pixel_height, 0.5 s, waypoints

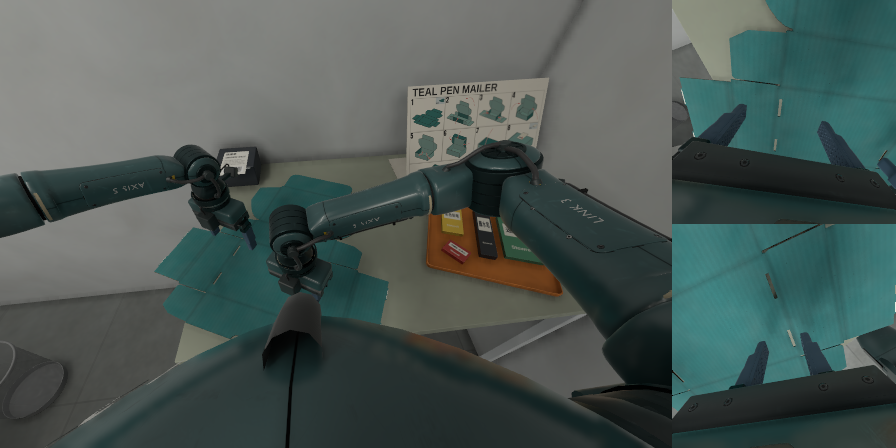R -65 502 235, 1 100 0, 91 -1 -42, 46. L -250 490 373, 0 100 -1, 92 0 -40, 100. Base. Head -7 50. Camera 548, 0 76 65, 100 0 0

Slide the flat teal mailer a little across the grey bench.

R305299010500500500500 L236248008500501500500 B500500500
